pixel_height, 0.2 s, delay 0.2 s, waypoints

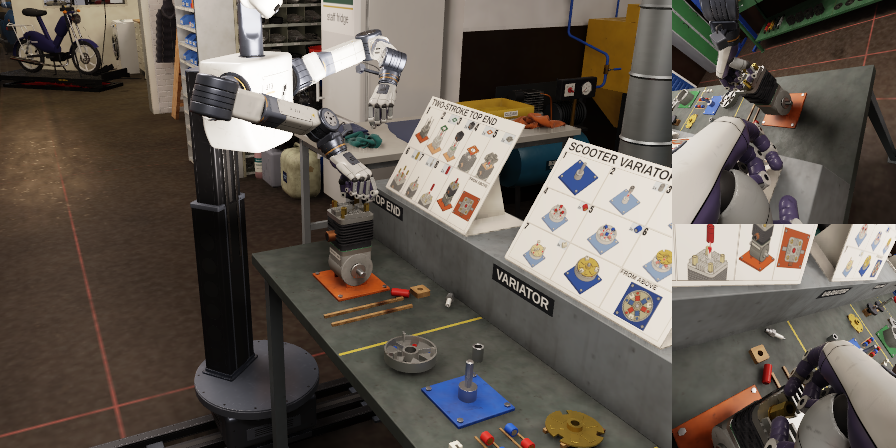R 52 572 1617, -2 100 0, 84 1 -55, 11, tips 17 29 106, 18 66 108, 6 43 73, -10 41 62, -21 39 57. L 124 465 2006, -1 100 0, 36 0 93, 15, tips 17 -26 106, 17 -68 107, 7 -43 74, -10 -40 66, -22 -40 59. Base. Camera 787, 0 36 93, 100 1 0

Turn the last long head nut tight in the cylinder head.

R357202215500421499501t500500499i500501500m500500501r500500503l501499502 L376128322501499500499t500500500i500500500m500500500r500500500l500500500 B500500501
